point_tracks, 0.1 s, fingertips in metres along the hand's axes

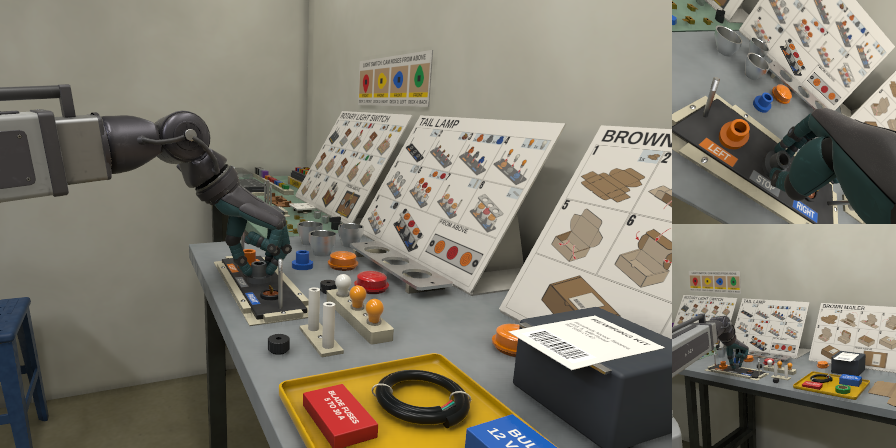R -121 66 791, -2 97 24, 93 -7 37, 19, tips 14 30 122, 23 64 123, 6 63 122, -8 29 65, -17 31 57. Base. Camera 282, 3 -97 -23
0: (256.9, 189.8, 0.762)
1: (245.8, 266.6, 0.783)
2: (270.0, 264.1, 0.798)
3 thumb: (0.014, 0.030, 0.122)
4 index: (0.023, 0.064, 0.123)
5 middle: (0.006, 0.063, 0.122)
6 ring: (-0.008, 0.029, 0.065)
7 little: (-0.017, 0.031, 0.057)
base: (0.000, 0.000, 0.000)

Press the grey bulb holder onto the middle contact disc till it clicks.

0: (256.6, 189.4, 0.762)
1: (245.1, 266.2, 0.783)
2: (270.1, 263.7, 0.797)
3 thumb: (0.014, 0.029, 0.121)
4 index: (0.023, 0.065, 0.123)
6 ring: (-0.008, 0.029, 0.063)
7 little: (-0.016, 0.031, 0.057)
